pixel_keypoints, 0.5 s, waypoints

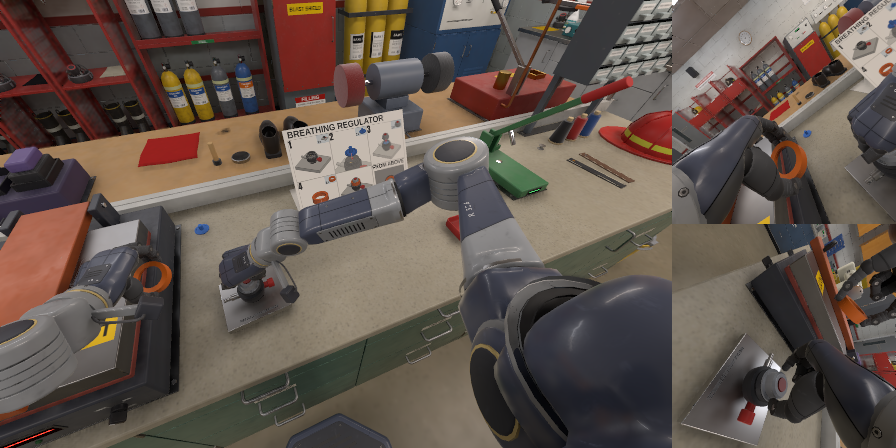R -217 137 628, -15 37 92, -93 27 -26, 30, tips 15 16 125, 15 78 125, 6 43 75, -10 40 66, -21 39 59. L -351 100 495, -9 33 94, 25 92 -30, 53, tips 16 -11 125, 24 -79 126, 6 -79 126, -10 -43 56, -22 -42 51. Base. Head -22 47. Camera 652, 0 -68 -73

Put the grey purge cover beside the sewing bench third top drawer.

R400570505419580503401589505t500505500i500496500m500500500r500500500l500500500 L269559499317599504315554495t500480497i499510499m499512498r500501500l500500500 B500500500
